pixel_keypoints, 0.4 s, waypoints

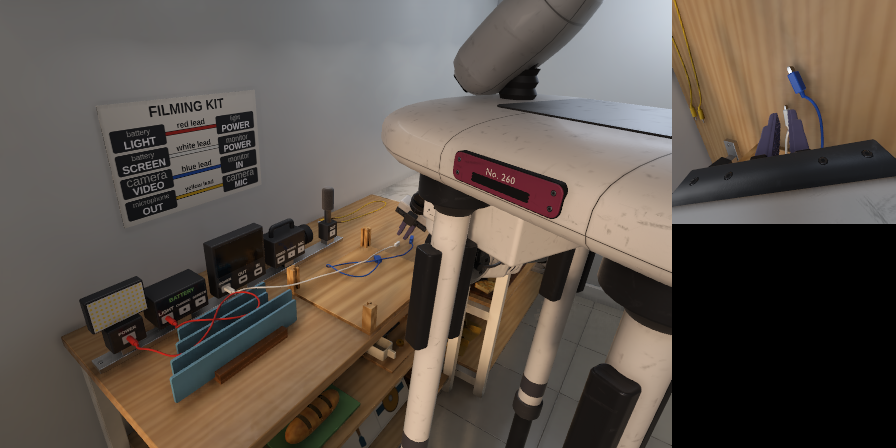R 217 30 1280, -27 66 70, 76 59 -26, 13. Base. Camera 606, 1 -91 -42

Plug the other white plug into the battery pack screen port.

R579487503559520503567529503 B500500500
